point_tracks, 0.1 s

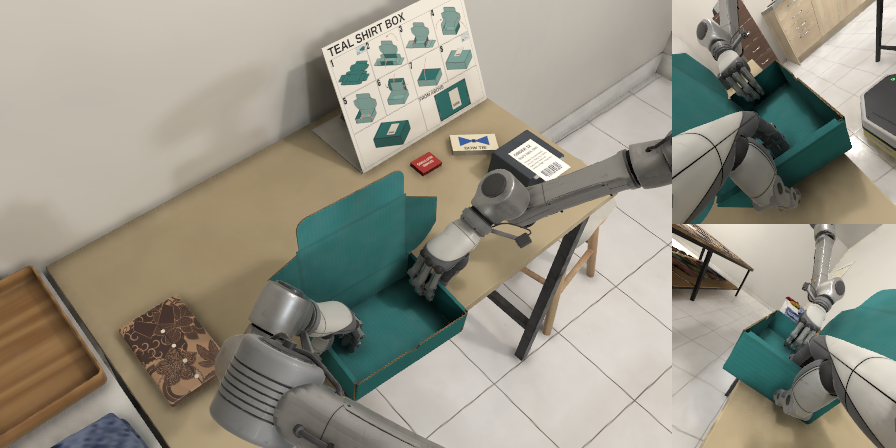R 189 130 1350, -24 74 63, -78 24 -57, 4, tips 17 43 132, 24 62 135, 7 63 135, -11 65 130. L -5 238 1269, -7 67 74, -81 39 -44, 56, tips 13 -15 134, 25 -87 135, 6 -86 135, -11 -87 132. Base. Camera 1148, 1 -64 -77
0: (452.3, 245.5, 1.274)
1: (435.4, 287.5, 1.356)
2: (427.0, 291.0, 1.343)
3: (0.017, 0.043, 0.132)
4: (0.024, 0.062, 0.135)
5: (0.007, 0.063, 0.135)
6: (-0.011, 0.065, 0.130)
10: (337.0, 314.4, 1.181)
11: (315.3, 361.7, 1.252)
12: (348.5, 342.3, 1.286)
13: (0.013, -0.015, 0.134)
14: (0.025, -0.087, 0.135)
15: (0.006, -0.086, 0.135)
16: (-0.011, -0.087, 0.132)
base: (0.000, 0.000, 0.000)

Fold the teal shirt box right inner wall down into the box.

0: (454.1, 243.9, 1.278)
1: (433.7, 287.4, 1.355)
2: (426.8, 290.0, 1.343)
3: (0.020, 0.073, 0.117)
4: (0.022, 0.045, 0.128)
5: (0.006, 0.055, 0.131)
6: (-0.011, 0.063, 0.129)
10: (338.3, 320.2, 1.190)
11: (314.5, 367.4, 1.258)
12: (347.8, 348.9, 1.293)
13: (0.012, -0.015, 0.134)
14: (0.027, -0.086, 0.137)
15: (0.006, -0.088, 0.135)
16: (-0.011, -0.088, 0.132)
